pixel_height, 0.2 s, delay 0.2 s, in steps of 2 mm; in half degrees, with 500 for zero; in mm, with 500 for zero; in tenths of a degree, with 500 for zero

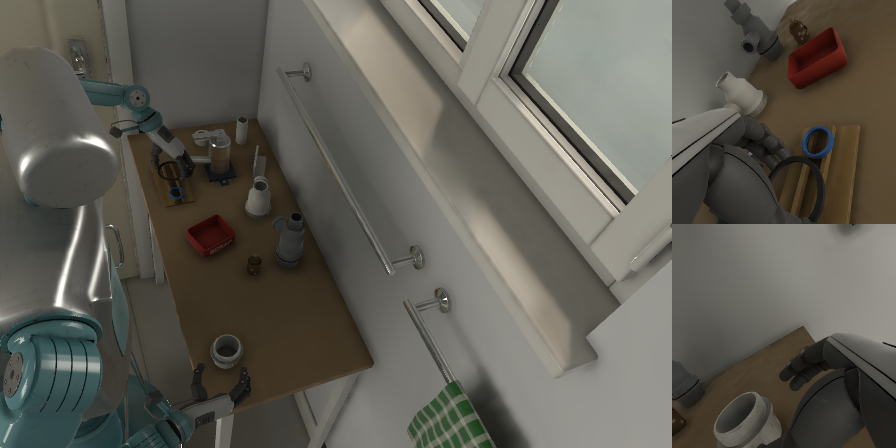R -31 1140 515, 6 30 95, 100 0 -6, 74, tips 15 2 124, 21 91 125, 4 91 125. L -241 1142 1081, 0 100 0, -95 0 32, 65, tips 15 -4 125, 22 -84 125, 4 -85 125. Base. Camera 1949, 14 76 64, 98 -19 0

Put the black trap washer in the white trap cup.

R221371404500500500501t500500500i500500500m500500500 L178192412500553500485t500487500i500509499m500505499
